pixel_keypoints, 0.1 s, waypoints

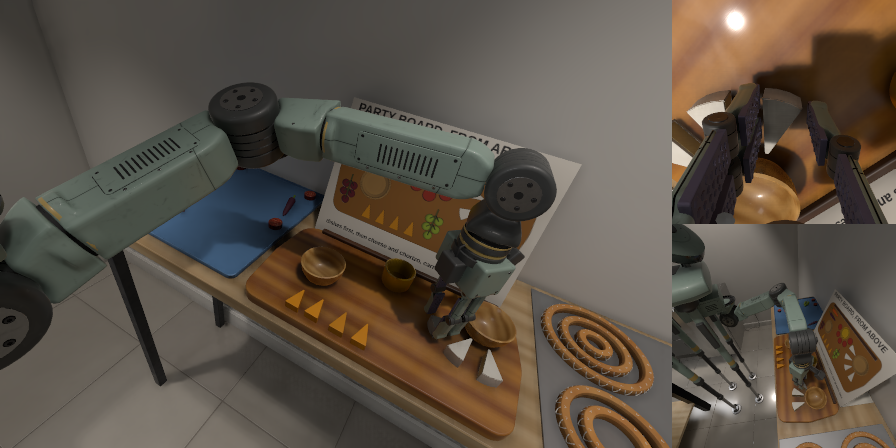R 171 149 489, -16 80 58, -31 -60 74, 34. Base. Camera 435, 16 -80 -58

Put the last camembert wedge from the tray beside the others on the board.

R607508481589616483572577484 B499501500
